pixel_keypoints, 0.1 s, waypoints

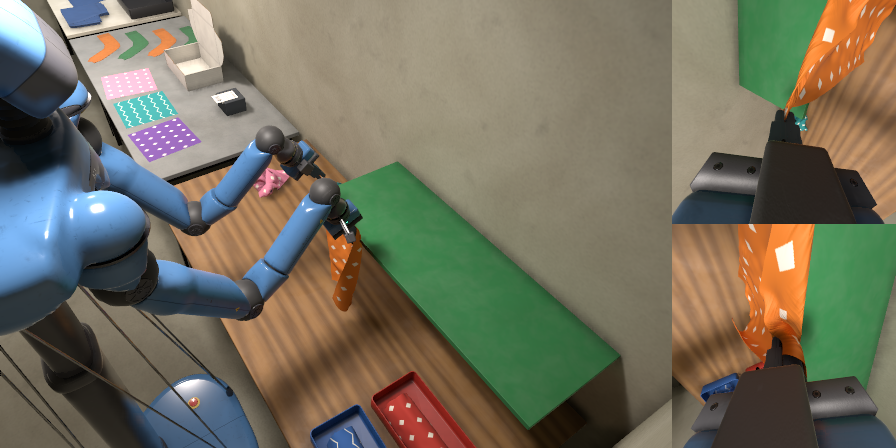R 47 35 1320, 33 49 81, 79 -61 5, 6. L -49 -146 1383, 53 30 79, -67 73 17, 2. Base. Camera 1348, 2 -70 -72

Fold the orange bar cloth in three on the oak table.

R502485500513520500518514500 L458399500481428500484422501 B500500500
